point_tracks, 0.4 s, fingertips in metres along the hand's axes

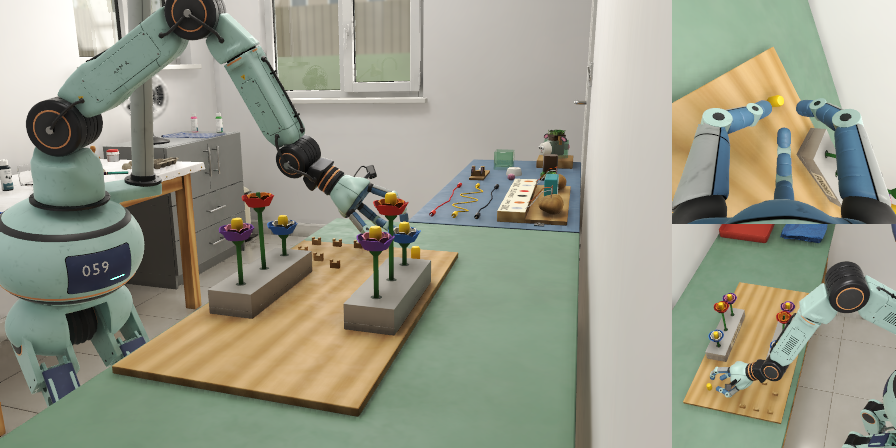R 121 8 1300, 80 60 -11, 0 -17 -98, 34, tips 0 -25 146, 21 12 147, -22 13 146. Base. Camera 406, -3 -97 -25
0: (347.3, 192.3, 1.313)
1: (392.8, 228.9, 1.326)
2: (395.1, 224.5, 1.273)
3 thumb: (0.000, -0.025, 0.146)
4 index: (0.021, 0.012, 0.147)
5 middle: (-0.022, 0.013, 0.146)
base: (0.000, 0.000, 0.000)

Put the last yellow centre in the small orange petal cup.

0: (359.5, 201.8, 1.309)
1: (404.9, 238.4, 1.323)
2: (407.7, 234.4, 1.270)
4 index: (0.021, 0.013, 0.147)
